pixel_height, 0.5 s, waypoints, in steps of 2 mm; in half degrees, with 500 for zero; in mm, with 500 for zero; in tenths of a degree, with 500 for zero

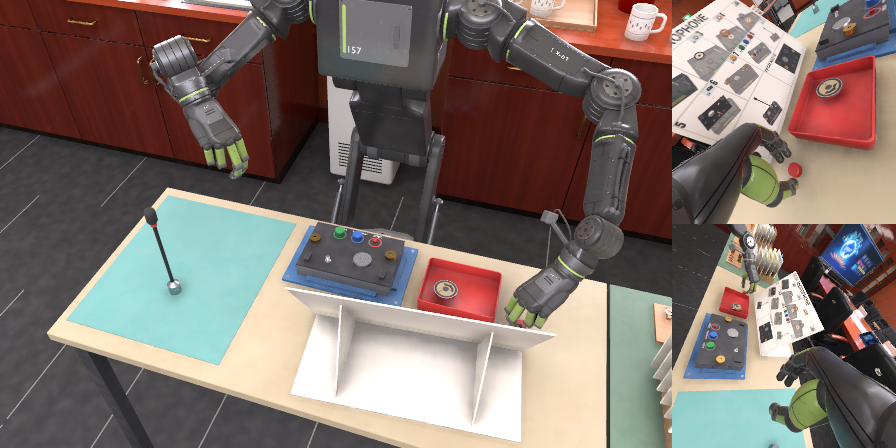R -224 705 903, 0 100 0, 66 0 -75, 31, tips 15 24 124, 24 70 125, 6 70 125, -10 40 66, -21 40 59. L 361 955 710, 0 100 0, 90 0 44, 29, tips 15 -25 124, 23 -69 125, 6 -69 126, -10 -40 66, -21 -39 59. Base. Camera 1789, -1 69 72, 100 2 0

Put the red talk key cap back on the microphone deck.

R229164542t500500500i500499500m500499500l499500499 L521321409500500500499t500500499i500501500m500500500r500500500l500501500 B500500500
